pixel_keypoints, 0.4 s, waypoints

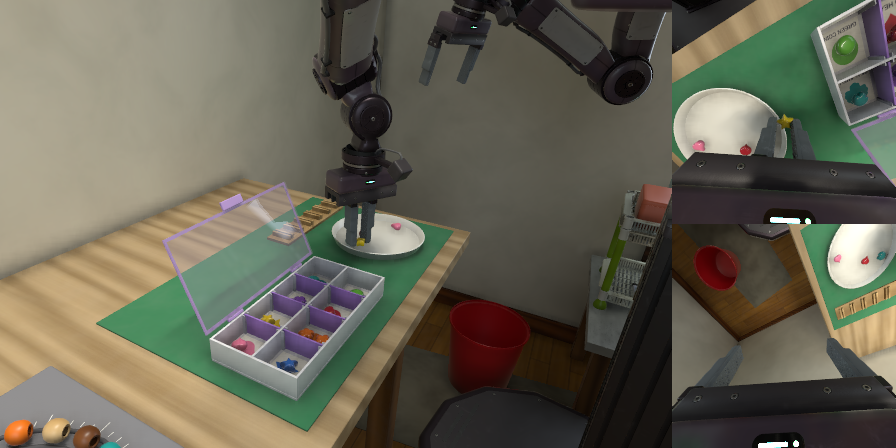R 224 -302 907, -21 79 58, -79 21 -58, 110. L 39 21 756, -3 91 42, -87 19 -46, 18. Camera 1169, 3 -91 -42

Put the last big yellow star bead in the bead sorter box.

R629189499 L473442288468565304478558304
